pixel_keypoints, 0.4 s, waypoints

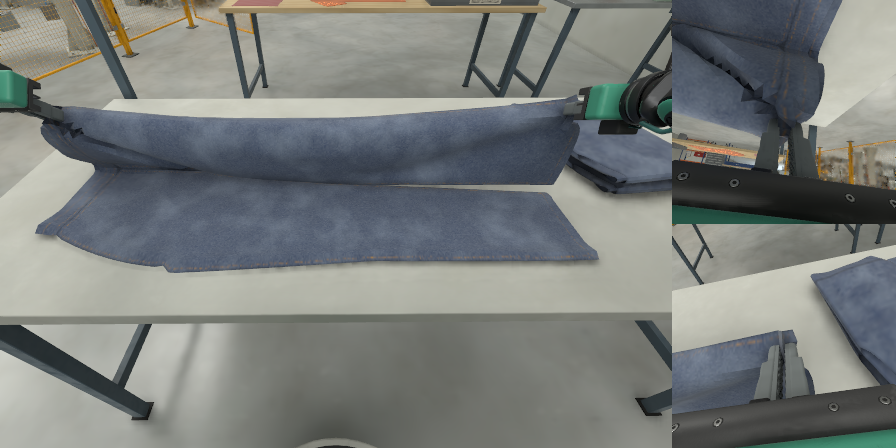R 430 -206 547, -1 -28 96, 100 0 1, 4. L -527 -203 562, 1 -1 100, -100 0 1, 10. Base. Head 0 46. Camera 1240, 0 -69 -72

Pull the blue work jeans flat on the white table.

R801320502732330502742330501 L142294499207337499220337500 B500500500
